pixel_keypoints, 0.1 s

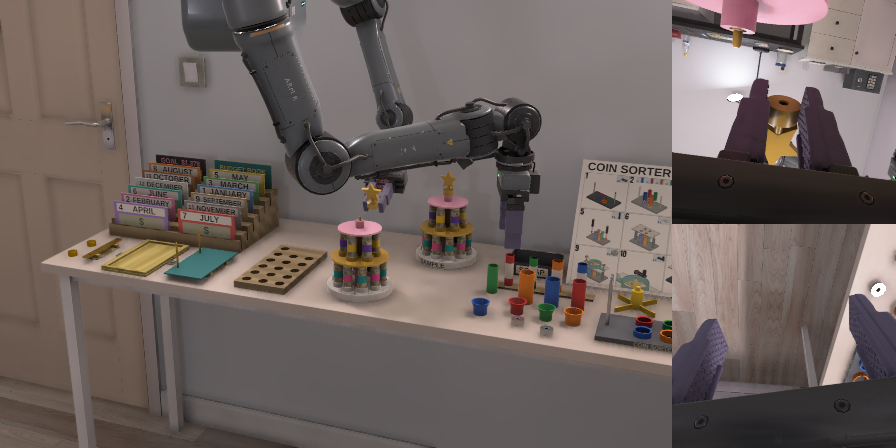R 318 15 1608, 1 95 32, 9 -32 94, 94. L 87 -45 1995, -30 65 -70, 94 10 -31, 25. Base. Camera 824, -1 -95 -32

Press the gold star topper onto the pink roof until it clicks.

R675416500 L548431511537472508523468508 B500500500
